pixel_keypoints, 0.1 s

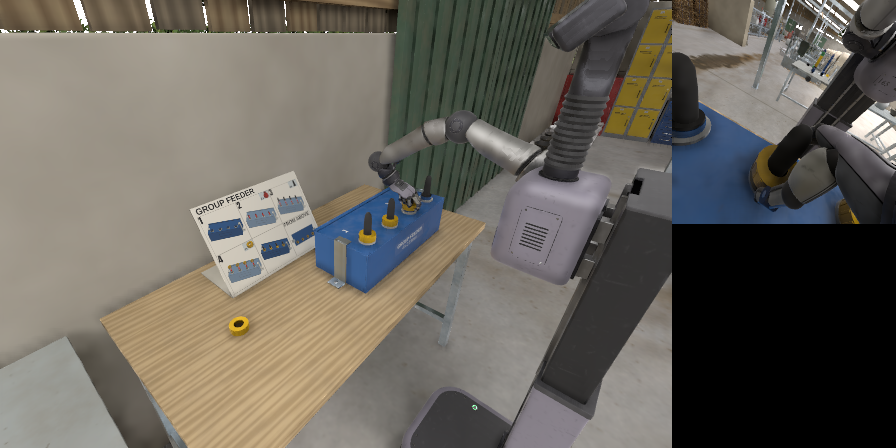R 270 -70 1184, 28 67 69, 69 36 -63, 51, tips 12 5 104, 20 70 106, 6 68 106, -8 34 55. Base. Camera 713, 0 -86 -50

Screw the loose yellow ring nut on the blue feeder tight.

R565430509568464502578475500t500500500i500496500m499500500r500500500 B500500500
